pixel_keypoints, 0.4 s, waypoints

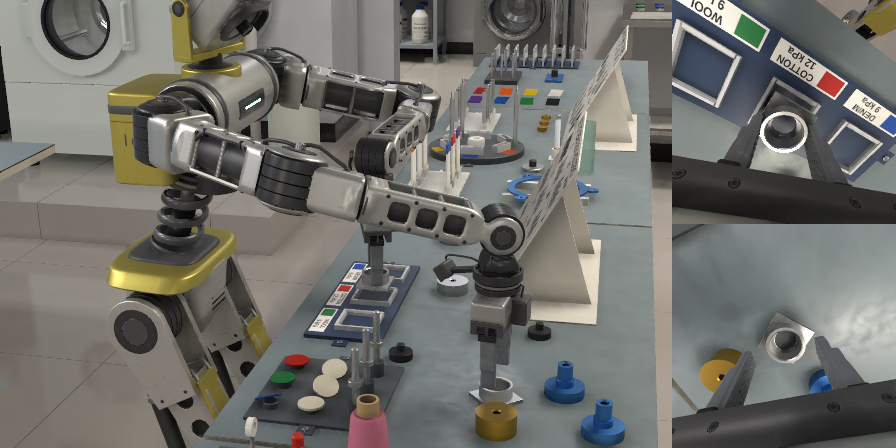R 227 204 1541, 2 94 33, 38 -31 87, 68. L 69 83 1891, 2 94 33, -5 -33 94, 47. Base. Camera 1567, -2 -95 -32

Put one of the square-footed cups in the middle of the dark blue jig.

R659596500 L538480501537568499539587502 B500500500
